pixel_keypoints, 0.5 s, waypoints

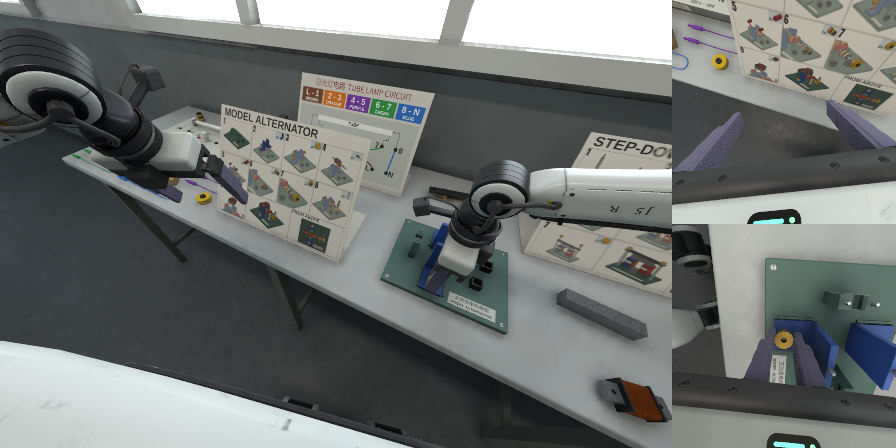R 217 124 494, 0 66 75, 54 -64 55, 26. L -258 -57 456, 2 29 96, 100 3 -3, 128. Base. Head 12 48. Camera 495, 0 -66 -75

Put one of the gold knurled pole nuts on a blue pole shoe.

R619536500594584521601579480 L330409500 B500500500
